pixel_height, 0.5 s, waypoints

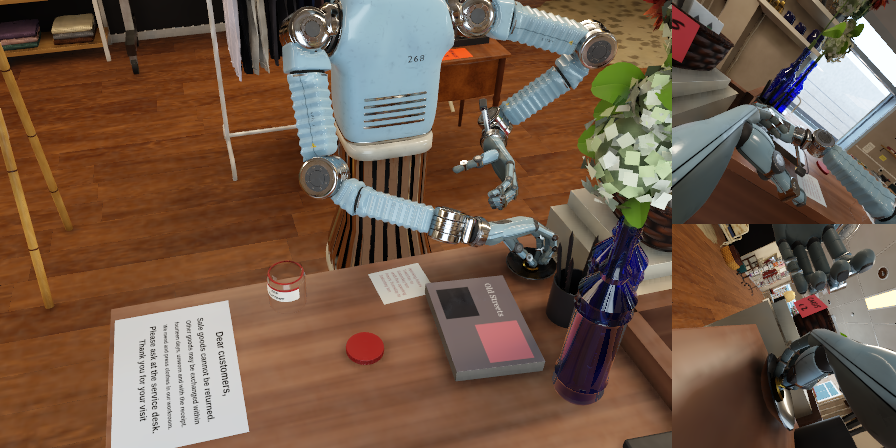R 429 965 1100, 44 84 -33, 85 -26 46, 0, tips 16 79 126, 25 95 127, 6 94 127, -12 92 122, -28 95 107. L 308 856 1245, -86 20 -47, -48 0 88, 108, tips 17 -26 127, 25 -152 127, 7 -153 127, -11 -153 122, -27 -154 104. Camera 988, -1 62 79, 100 2 0

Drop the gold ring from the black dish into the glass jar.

R537248051500500500500t501505497i499496498m500497499r500498500l500498500 L475181132500501500500t500501500i500500500m500500500r500500500l500500500
